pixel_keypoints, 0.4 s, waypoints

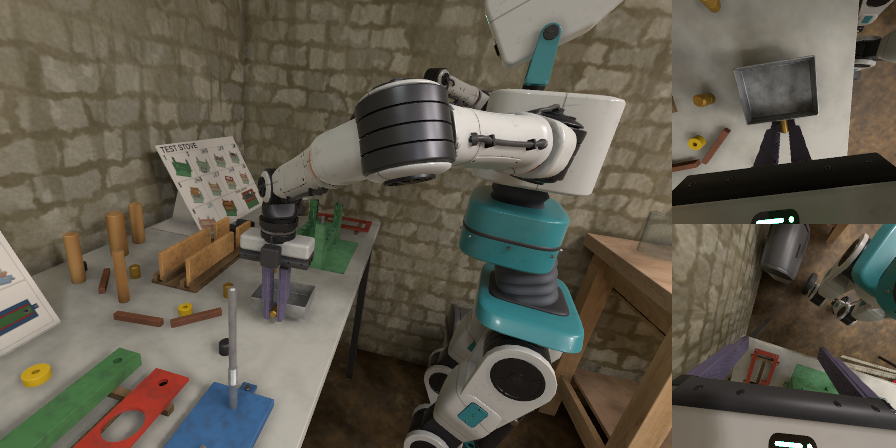R 277 -197 1077, -10 93 34, -6 34 -94, 128. L -122 176 653, -10 93 34, 98 16 -13, 15. Base. Camera 430, 10 -93 -34

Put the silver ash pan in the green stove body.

L476535576476610581467611564
